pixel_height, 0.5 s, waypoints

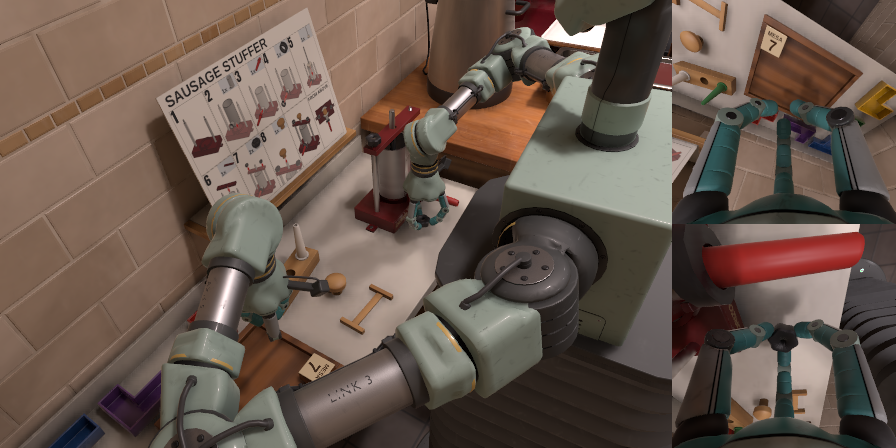R 128 865 932, 0 100 0, 32 0 -95, 27, tips 0 -22 146, 19 11 146, -18 11 146. L -173 665 505, -7 99 13, 34 15 -93, 17, tips 0 17 146, 14 -9 146, -14 -8 146. Base. Camera 921, -7 68 73, 100 10 0

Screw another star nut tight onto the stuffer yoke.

R430161200499444467485t500519490i477486486m523485486 L268320257500500500499t500499500i500500500m500500500 B500500500
